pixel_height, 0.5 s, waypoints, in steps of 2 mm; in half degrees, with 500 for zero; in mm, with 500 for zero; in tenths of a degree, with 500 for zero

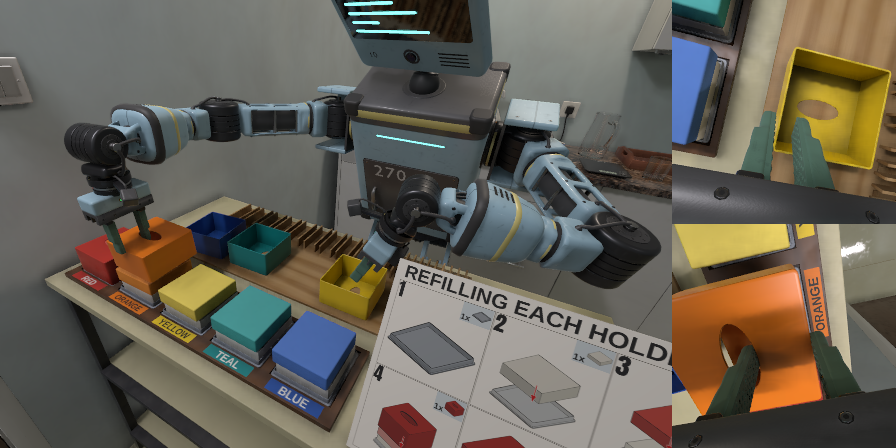R -411 383 571, 2 100 4, -46 4 -89, 47. L 70 405 526, -38 90 20, 45 -1 89, 16. Base. Camera 1339, 3 49 87, 100 -5 0

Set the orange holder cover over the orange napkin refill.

R129244472499500500494 L358271467 B499500500
